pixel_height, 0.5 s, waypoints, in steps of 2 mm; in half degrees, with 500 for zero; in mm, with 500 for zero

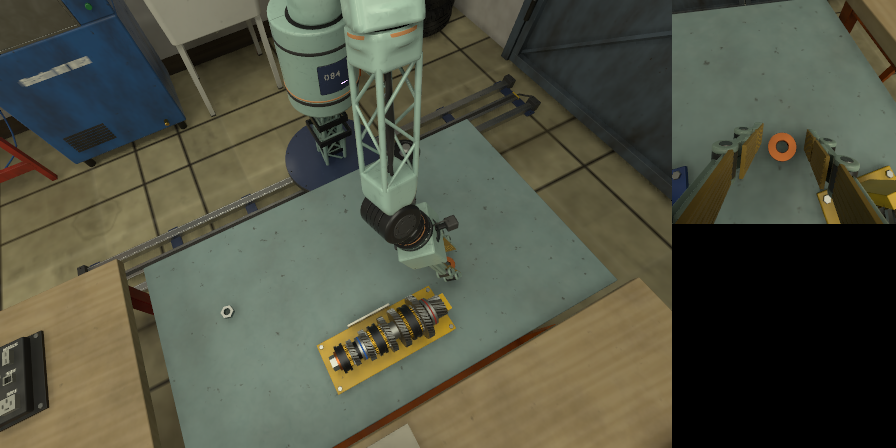R 240 837 290, 53 85 2, 4 0 -100, 64. Camera 1618, -7 90 44, 100 7 0

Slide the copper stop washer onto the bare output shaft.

R448260386500501499468
